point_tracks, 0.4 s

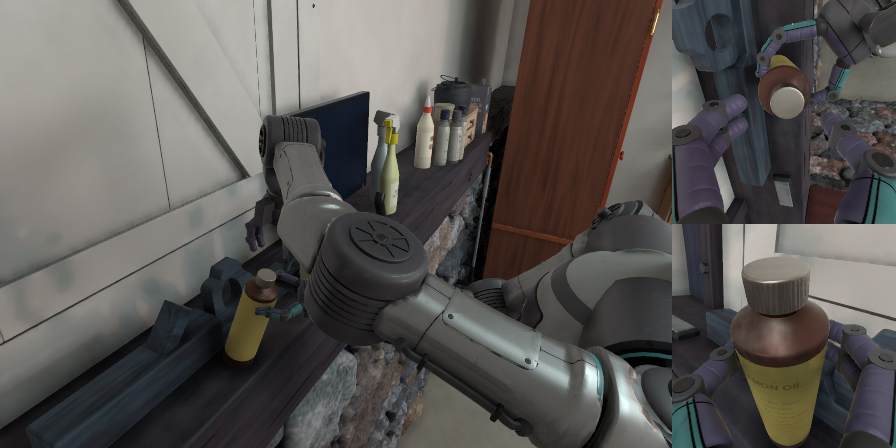R -110 107 661, -97 -3 -23, -17 -61 78, 43, tips 0 -28 96, 8 26 96, -8 25 96. L -90 41 623, -21 79 58, 77 50 -40, 44, tips 0 28 96, 8 -27 97, -8 -27 97. Camera 509, 1 -91 -42
0: (339.2, 294.3, 0.689)
1: (261.2, 311.4, 0.637)
2: (259.4, 280.3, 0.685)
3: (0.000, -0.028, 0.096)
4: (0.008, 0.026, 0.096)
5: (-0.008, 0.025, 0.096)
10: (282.6, 179.4, 0.553)
11: (287.3, 264.6, 0.610)
12: (254.5, 240.5, 0.635)
13: (0.000, 0.028, 0.096)
14: (0.008, -0.027, 0.097)
15: (-0.008, -0.027, 0.097)

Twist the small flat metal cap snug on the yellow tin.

0: (339.3, 294.1, 0.689)
1: (261.0, 307.3, 0.643)
2: (259.7, 283.7, 0.680)
3: (0.000, 0.003, 0.085)
4: (0.008, -0.002, 0.087)
5: (-0.008, -0.002, 0.087)
10: (283.4, 178.0, 0.553)
11: (288.4, 263.7, 0.609)
12: (255.0, 239.3, 0.635)
13: (0.000, 0.029, 0.096)
14: (0.008, -0.028, 0.097)
